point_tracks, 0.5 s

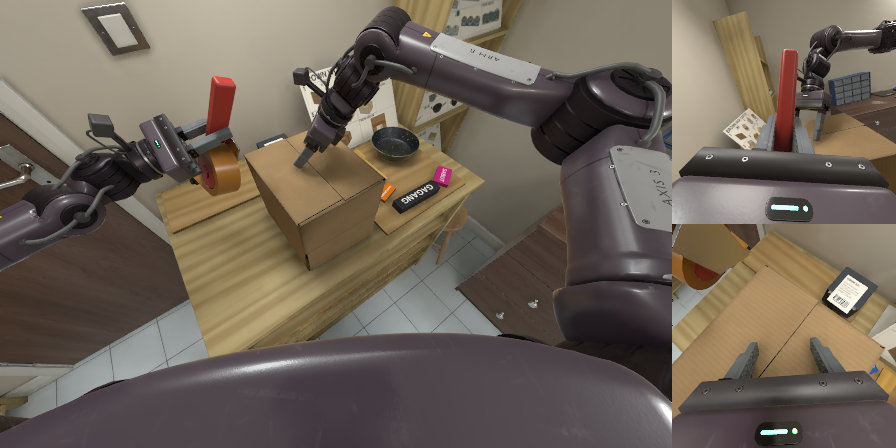R -79 -180 556, -56 36 75, 20 -82 54, 74. L -223 -187 436, 83 -51 22, 55 82 -16, 22. Base. Head -6 56. Camera 1426, 0 -56 -83
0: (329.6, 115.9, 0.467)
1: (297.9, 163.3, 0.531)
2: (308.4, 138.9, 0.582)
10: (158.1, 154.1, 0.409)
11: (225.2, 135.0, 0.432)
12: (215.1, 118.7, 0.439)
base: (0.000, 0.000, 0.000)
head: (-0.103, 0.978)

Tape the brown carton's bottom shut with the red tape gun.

0: (329.5, 118.8, 0.473)
1: (298.7, 165.7, 0.537)
2: (309.0, 141.3, 0.589)
10: (160.0, 148.7, 0.341)
11: (222.5, 103.4, 0.326)
12: (216.1, 93.5, 0.330)
head: (-0.105, 0.977)
